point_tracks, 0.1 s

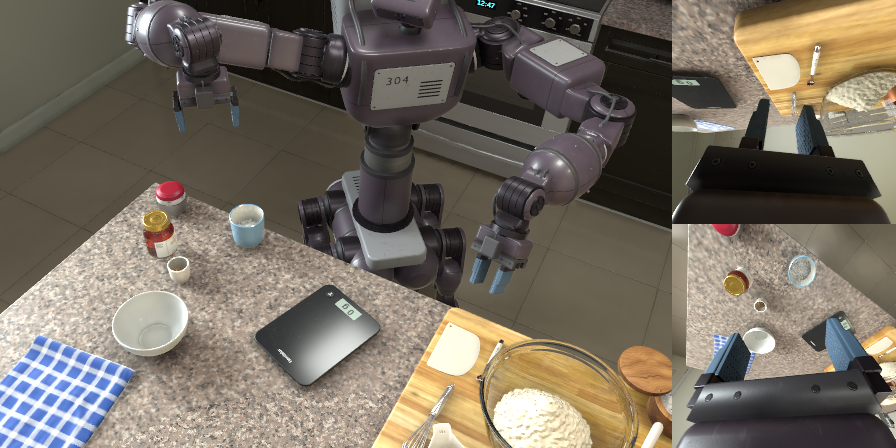R -255 -209 1326, -1 72 69, 98 -13 15, 94. L 293 112 1281, -29 92 26, 67 39 -63, 36. Camera 2044, 1 -72 -70
0: (199.8, 65.4, 1.242)
1: (178.4, 121.4, 1.317)
2: (236.1, 115.6, 1.334)
10: (509.2, 224.0, 1.249)
11: (499.1, 287.8, 1.263)
12: (475.5, 275.0, 1.298)

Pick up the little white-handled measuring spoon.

0: (199.8, 65.5, 1.242)
1: (178.4, 121.6, 1.317)
2: (236.1, 115.7, 1.334)
10: (519.0, 247.9, 1.250)
11: (509.9, 311.9, 1.261)
12: (482.9, 299.8, 1.285)
